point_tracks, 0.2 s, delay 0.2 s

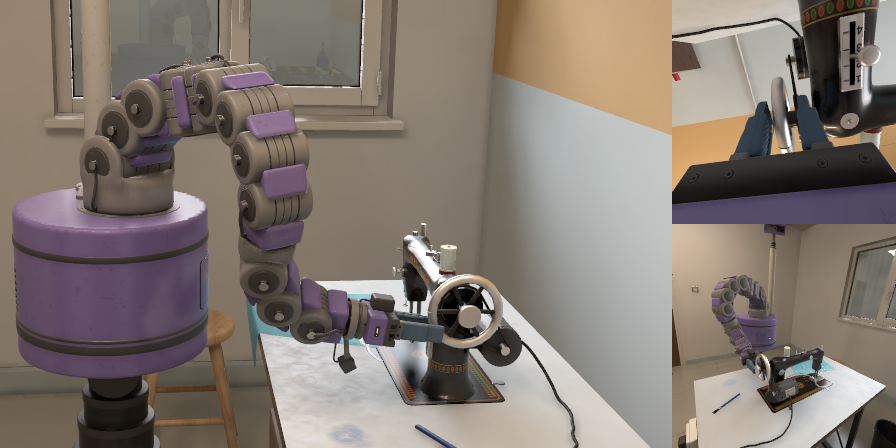R 164 178 1709, 97 15 20, -16 -25 96, 32. Base. Camera 1495, 3 -97 -25
0: (363.4, 319.5, 1.686)
1: (435.7, 333.9, 1.684)
2: (428.1, 323.1, 1.734)
base: (0.000, 0.000, 0.000)

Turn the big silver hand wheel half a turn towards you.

0: (345.8, 318.1, 1.672)
1: (419.9, 334.9, 1.662)
2: (410.1, 320.0, 1.730)
